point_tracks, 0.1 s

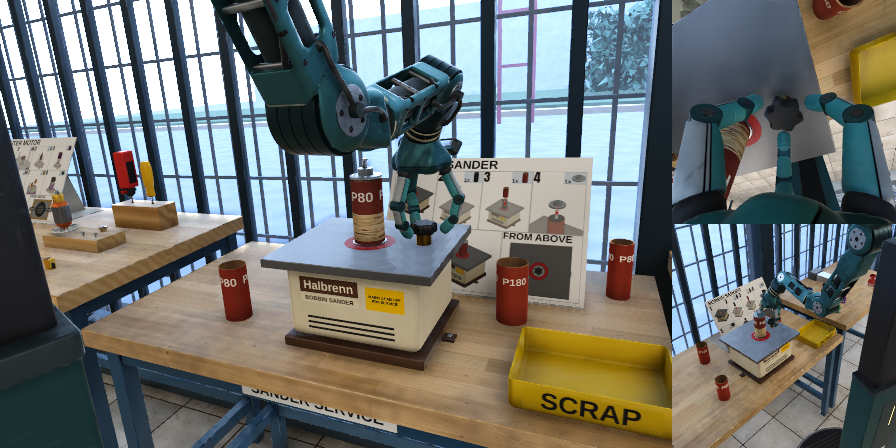R 149 0 849, 8 96 27, 18 25 -95, 56, tips 0 -36 152, 32 18 152, -32 18 153. Base. Camera 1168, -8 -96 -27
0: (419.6, 153.1, 0.817)
1: (414.5, 217.8, 0.886)
2: (429.9, 229.0, 0.813)
3: (0.000, -0.036, 0.152)
4: (0.032, 0.018, 0.152)
5: (-0.032, 0.018, 0.153)
base: (0.000, 0.000, 0.000)

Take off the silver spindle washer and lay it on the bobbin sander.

0: (419.3, 145.9, 0.814)
1: (414.2, 211.3, 0.883)
2: (429.8, 222.1, 0.810)
5: (-0.032, 0.019, 0.153)
